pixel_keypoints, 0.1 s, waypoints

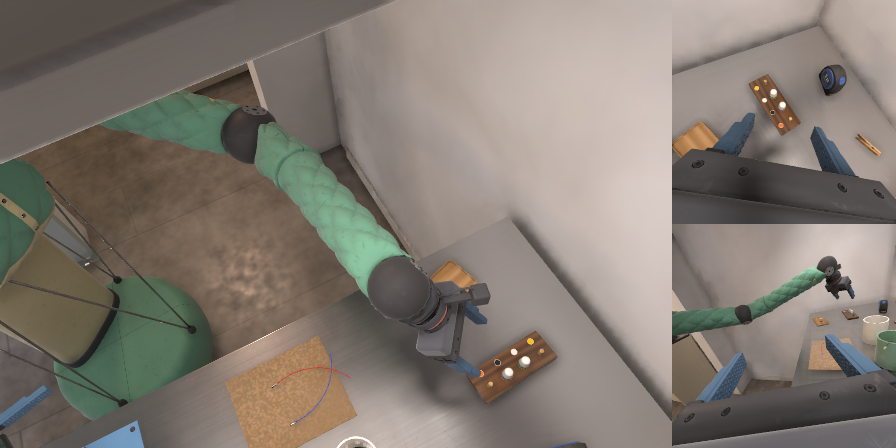R -406 295 774, 73 -59 35, 69 61 -40, 110. L 226 196 853, 66 51 55, -25 84 -47, 78. Camera 996, -11 -51 -85

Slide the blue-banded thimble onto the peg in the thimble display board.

done
